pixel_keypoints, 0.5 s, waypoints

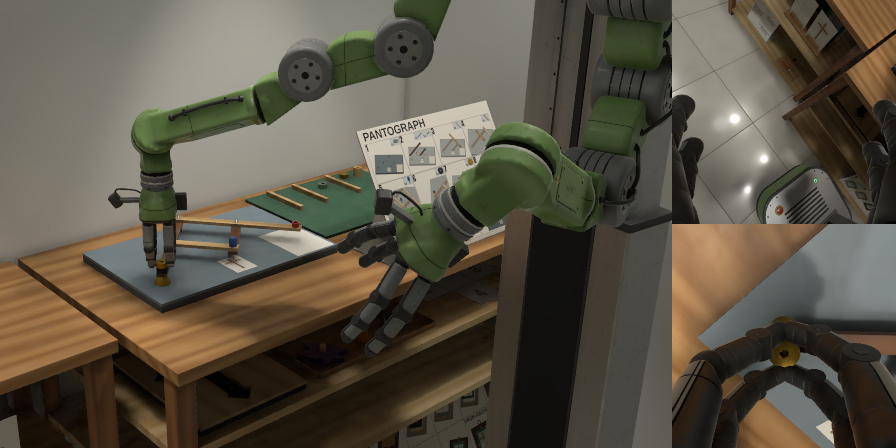R -334 68 1774, -2 93 38, -9 -38 92, 0, tips 18 -3 146, 18 6 146, -18 5 146, -18 -5 146. L 29 84 1116, -67 58 47, -3 -65 76, 126, tips 18 74 147, 18 -74 147, -18 -74 147, -18 74 147. Base. Camera 809, 2 -93 -38

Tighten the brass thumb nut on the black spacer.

R323464500322554501329548499t500505494i500488491m500489492r500510492 L593517500 B500500500
